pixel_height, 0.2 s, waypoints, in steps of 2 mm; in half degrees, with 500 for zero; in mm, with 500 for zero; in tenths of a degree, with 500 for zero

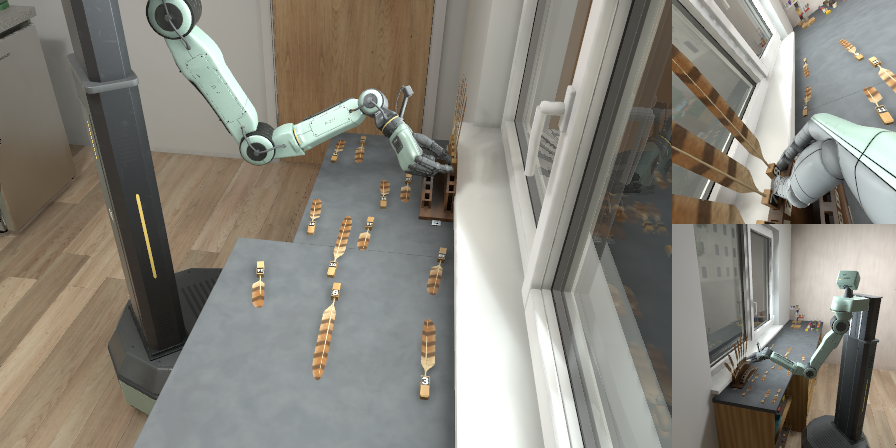R 299 758 1365, 92 40 -4, -19 34 -92, 4, tips 20 38 148, 23 69 150, 8 54 76, -14 52 67. Base. Camera 1643, 0 57 82, 100 -1 0

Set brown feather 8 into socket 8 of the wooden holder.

R444164444500500500501t500500500i500501500m500500500r500500500 B500500500
